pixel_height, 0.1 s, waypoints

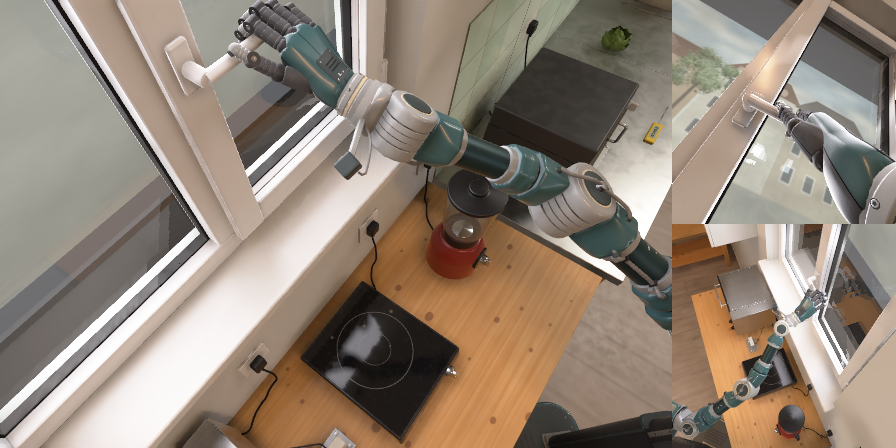R -135 384 483, -86 31 41, -25 -95 19, 0, tips 65 96 79, 23 81 105, 5 84 111, -13 79 106, -32 69 91. Camera 1248, -5 86 51, 100 5 0

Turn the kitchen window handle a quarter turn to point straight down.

R248063859501502499500t501495505i500498499m500501501r500500500
